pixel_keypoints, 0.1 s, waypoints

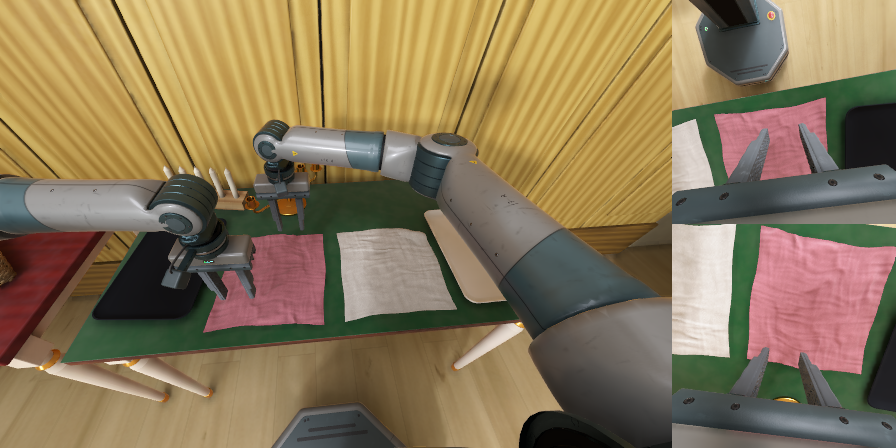R -130 3 709, 0 69 72, -100 4 -4, 51. L -218 150 543, -1 69 73, -100 4 -4, 51. Base. Camera 639, 0 -68 -73

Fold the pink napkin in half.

R430466582448507574428509574 L412584605411623591437622589 B500501500
